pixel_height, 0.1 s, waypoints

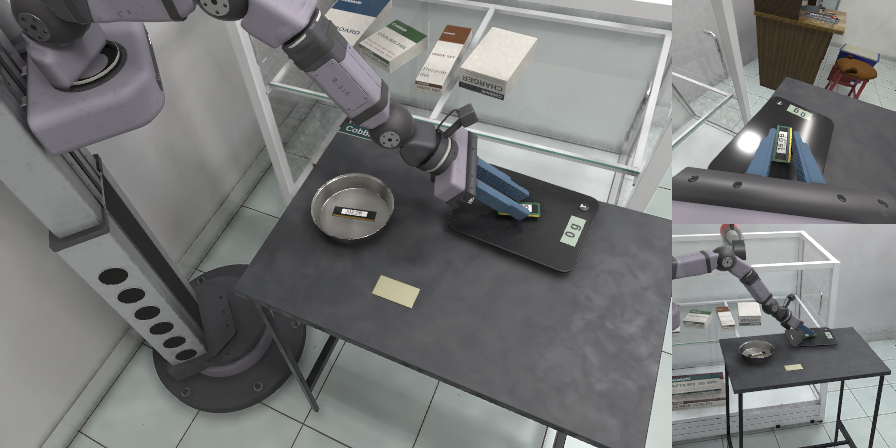R 219 744 561, 77 63 -14, -18 0 -98, 29. Camera 787, -10 80 59, 99 13 0

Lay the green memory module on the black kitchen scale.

R517205036500501500498
